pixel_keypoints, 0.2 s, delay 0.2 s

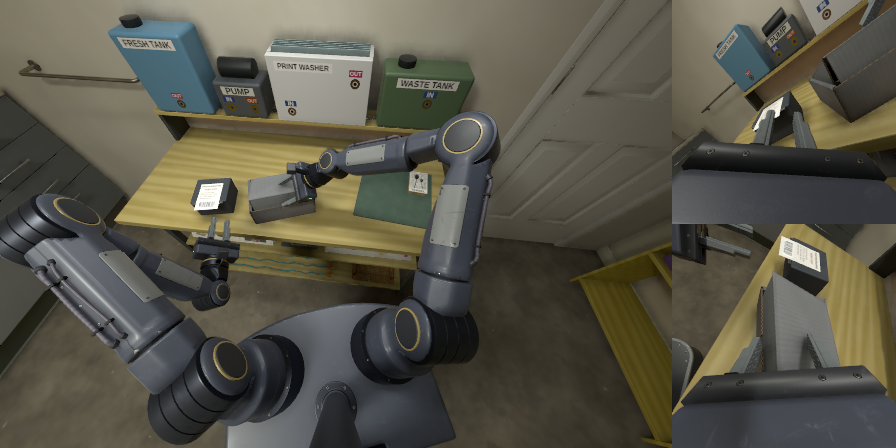R -171 -102 738, -75 26 60, -22 -96 15, 66. L -358 -3 694, -16 -84 51, 75 24 62, 26. Base. Camera 674, 0 -54 -84

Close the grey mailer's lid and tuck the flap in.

R470422510449470482446439515 L366557501379508506365499497 B500500500
